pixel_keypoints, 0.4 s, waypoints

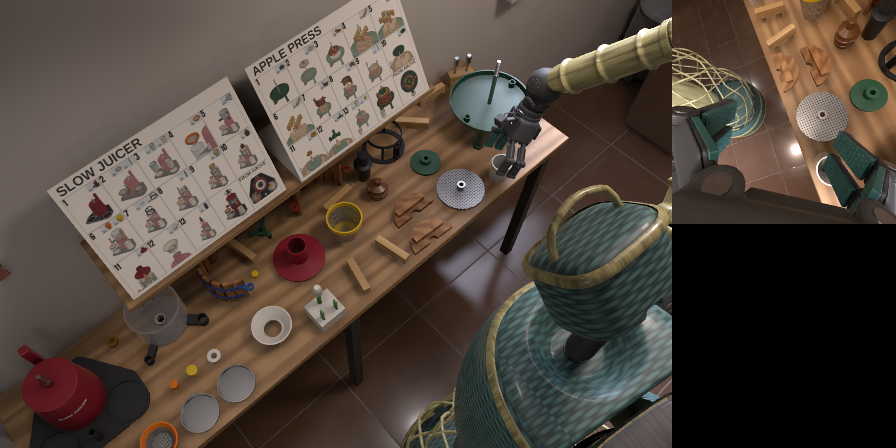R 425 -164 1625, -31 71 63, -5 -68 73, 112. Base. Camera 2323, -5 -50 -87

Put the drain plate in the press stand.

R676322496652397507634338487 B500500500
